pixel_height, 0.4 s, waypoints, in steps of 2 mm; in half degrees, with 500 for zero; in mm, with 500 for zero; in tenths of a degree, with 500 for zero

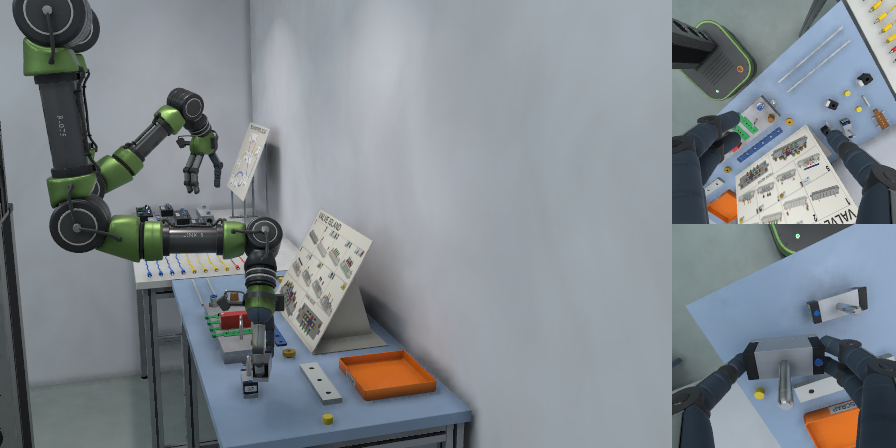R -146 552 1327, 0 100 0, 0 0 100, 69, tips 0 -43 145, 12 43 147, -12 43 147. L -361 307 1972, 0 100 0, 47 0 88, 87, tips 0 53 146, 12 -51 147, -12 -51 147. Base. Camera 1453, 0 21 98, 100 0 0

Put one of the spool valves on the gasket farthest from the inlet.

R250309482500424500485t500518498i500485499m500485499 L204184573500500500501t500500500i500500500m500500500 B500500500
